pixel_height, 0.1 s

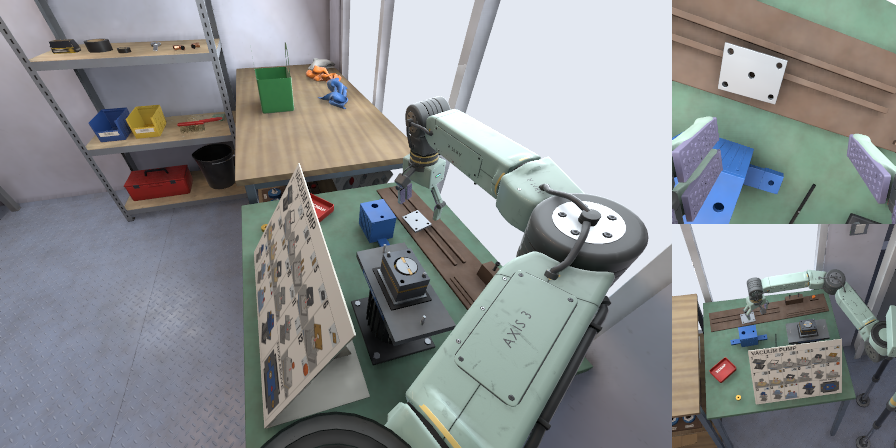R 225 460 581, 15 99 6, 60 -5 -80, 96. Base. Head 0 42. Camera 585, 0 67 74, 100 0 0

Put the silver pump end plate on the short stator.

R419204099507522497500 B500500500
